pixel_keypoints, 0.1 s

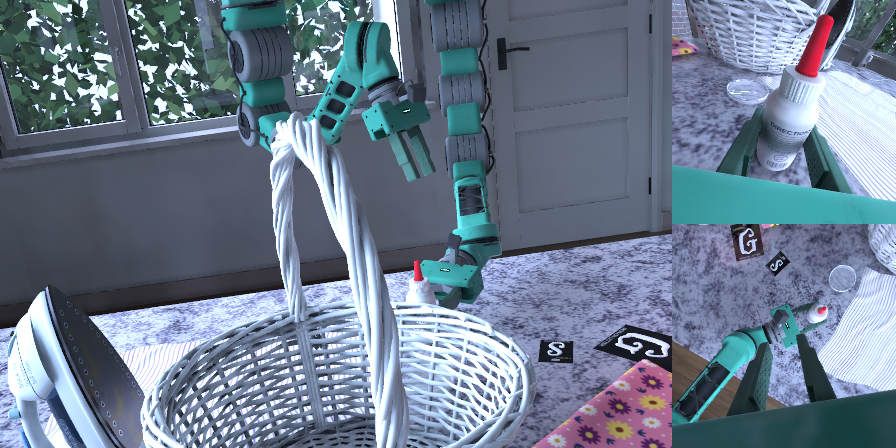R 148 -79 1163, 39 92 -1, -71 29 -64, 32. L 135 159 1126, -54 51 -67, -80 -8 59, 46. Base. Camera 540, -13 -95 -29

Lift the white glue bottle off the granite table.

R558333500 L611573498565631495595638500 B500500500
